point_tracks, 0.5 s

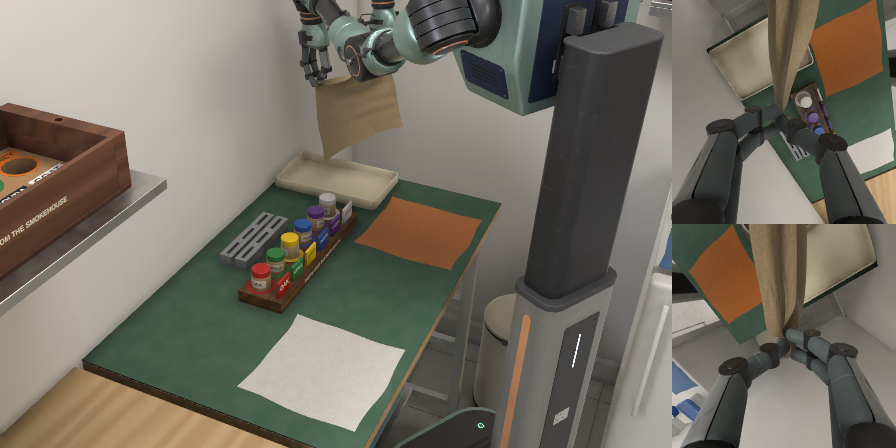R 128 -410 2080, 6 92 40, -58 -29 76, 0, tips 0 -1 144, 12 10 146, -12 13 145. L -40 -353 1975, 10 86 50, 58 36 -73, 0, tips 0 -1 143, 12 -12 145, -12 -11 145. Base. Camera 1106, 2 -84 -54
0: (382.7, 17.4, 2.032)
1: (387.0, 65.1, 2.072)
2: (382.2, 64.0, 2.087)
3: (0.000, -0.001, 0.144)
4: (0.012, 0.010, 0.146)
5: (-0.012, 0.013, 0.145)
10: (313.4, 31.6, 1.915)
11: (321.1, 80.4, 1.968)
12: (316.5, 78.5, 1.983)
13: (0.000, -0.001, 0.143)
14: (0.012, -0.012, 0.145)
15: (-0.012, -0.011, 0.145)
base: (0.000, 0.000, 0.000)

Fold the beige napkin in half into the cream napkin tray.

0: (382.5, 17.4, 2.030)
1: (386.9, 65.1, 2.070)
2: (382.0, 64.1, 2.085)
3: (0.000, 0.015, 0.134)
4: (0.012, -0.006, 0.139)
5: (-0.012, 0.003, 0.141)
10: (313.0, 31.8, 1.913)
11: (320.8, 80.5, 1.966)
12: (316.1, 78.7, 1.981)
13: (0.000, -0.016, 0.134)
14: (0.012, 0.001, 0.140)
15: (-0.012, 0.003, 0.139)
